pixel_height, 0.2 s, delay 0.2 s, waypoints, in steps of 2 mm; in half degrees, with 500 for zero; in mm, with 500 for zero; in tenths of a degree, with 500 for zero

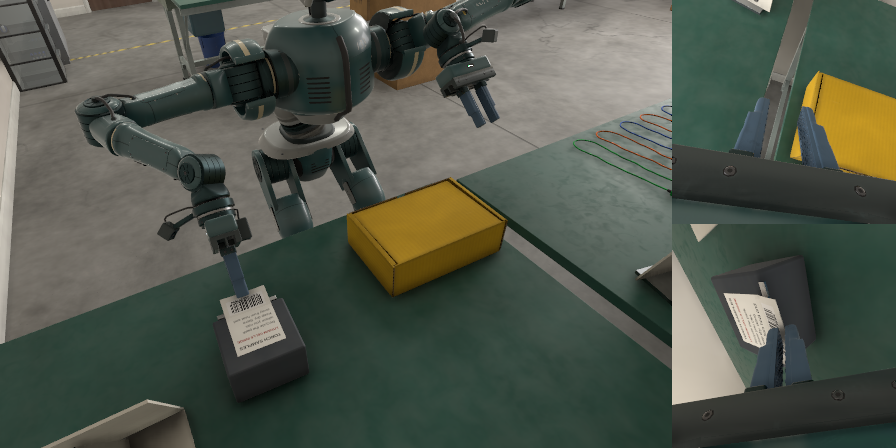R -186 551 503, 29 72 -63, -29 69 66, 5. L 286 429 839, 38 67 -63, -84 -3 -54, 30. Base. Camera 1441, -3 64 77, 100 5 0

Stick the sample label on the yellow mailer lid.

R240290445500500500495 L485118505500500500500 B500500500
